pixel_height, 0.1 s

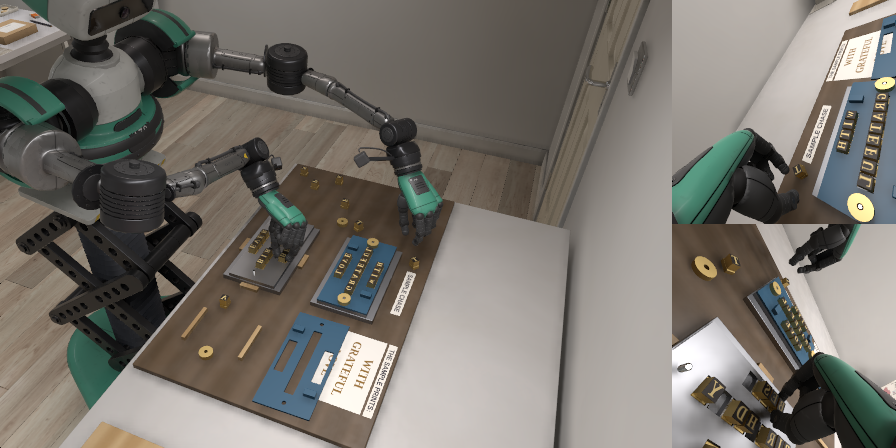R -88 784 852, -15 91 -38, 93 0 -37, 3, tips 15 34 124, 16 59 125, 7 45 62, -10 43 56, -22 41 51. L 184 750 885, -1 100 1, -51 -1 86, 11, tips 15 -29 125, 15 -65 126, 7 -43 74, -10 -41 66, -21 -39 60. Base. Camera 832, 2 63 77, 100 -3 0

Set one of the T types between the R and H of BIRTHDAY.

R283253048500500500497t502512497i502490497m500500500r500500500l500500501 L416245068499502498500t500500500i500500500m500500500r500500500l500500500 B500500500
